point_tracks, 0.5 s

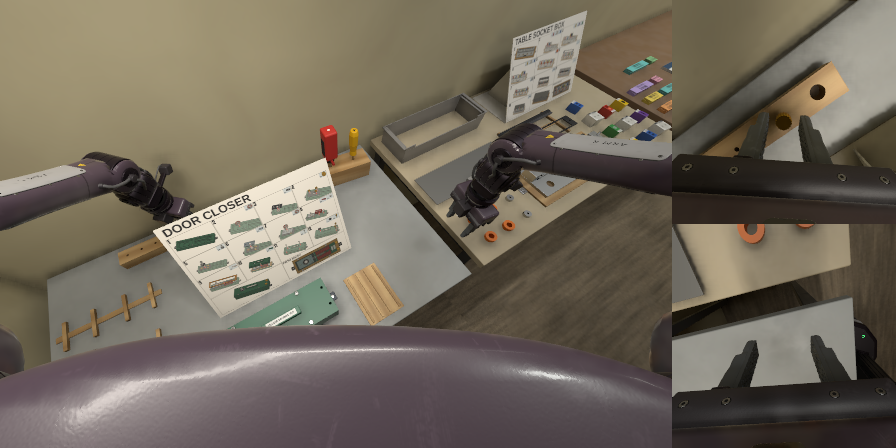R 340 -2 747, 0 50 87, 37 81 -46, 58. L -444 -17 806, 4 31 95, 98 16 -9, 33. Base. Head 0 60. Camera 769, 0 -50 -87
0: (477.1, 197.1, 0.643)
1: (449.4, 211.2, 0.765)
2: (465.5, 233.8, 0.729)
10: (161.0, 202.2, 0.691)
11: (195.5, 218.7, 0.803)
12: (179.0, 216.0, 0.808)
base: (0.000, 0.000, 0.000)
head: (0.000, 1.049)

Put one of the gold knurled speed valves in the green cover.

0: (477.0, 197.1, 0.643)
1: (449.3, 211.2, 0.765)
2: (465.5, 233.8, 0.729)
10: (164.1, 204.8, 0.703)
11: (197.7, 220.8, 0.815)
12: (181.5, 218.0, 0.820)
head: (0.000, 1.047)
